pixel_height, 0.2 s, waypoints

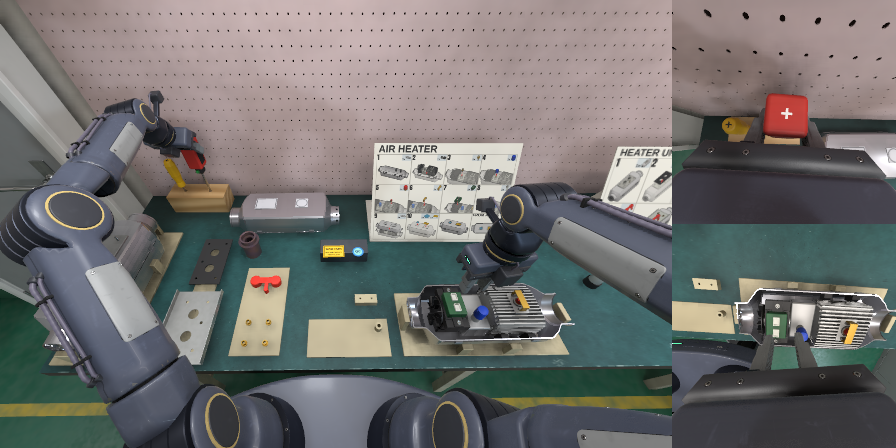R 280 485 259, 0 100 0, 99 0 16, 30. L -429 446 684, 3 76 65, 100 0 -4, 42. Base. Head 0 49. Camera 677, 0 75 66, 100 0 0

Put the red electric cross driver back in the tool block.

R473284193500500500500 L192151221500500500490 B500500500 E500500
